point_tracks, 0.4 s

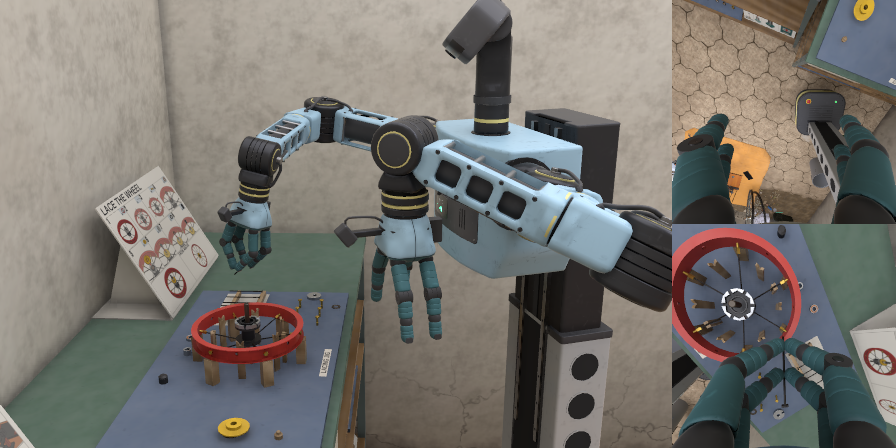R -188 76 1429, -19 94 28, -83 -31 47, 0, tips 19 -6 131, 19 8 131, -19 8 131, -19 -8 131. L 90 113 939, 2 95 30, -24 -28 93, 112, tips 19 66 131, 19 -66 131, -19 -66 131, -19 66 131. Base. Camera 683, -2 -95 -30
0: (250.9, 204.4, 1.396)
1: (245.6, 262.6, 1.425)
2: (238.0, 259.3, 1.434)
3: (0.019, -0.006, 0.131)
4: (0.019, 0.008, 0.131)
5: (-0.019, 0.008, 0.131)
6: (-0.019, -0.008, 0.131)
10: (403.7, 222.0, 0.904)
11: (388.0, 290.1, 1.001)
12: (420.6, 329.7, 0.878)
13: (0.019, 0.066, 0.131)
14: (0.019, -0.066, 0.131)
15: (-0.019, -0.066, 0.131)
16: (-0.019, 0.066, 0.131)
base: (0.000, 0.000, 0.000)

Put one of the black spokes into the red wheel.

0: (256.6, 212.4, 1.336)
1: (263.4, 273.0, 1.366)
2: (253.2, 274.0, 1.360)
3: (0.019, -0.005, 0.130)
4: (0.019, 0.005, 0.131)
5: (-0.019, 0.005, 0.131)
6: (-0.019, -0.005, 0.129)
10: (404.0, 222.1, 0.903)
11: (388.1, 290.2, 1.000)
12: (420.8, 329.8, 0.878)
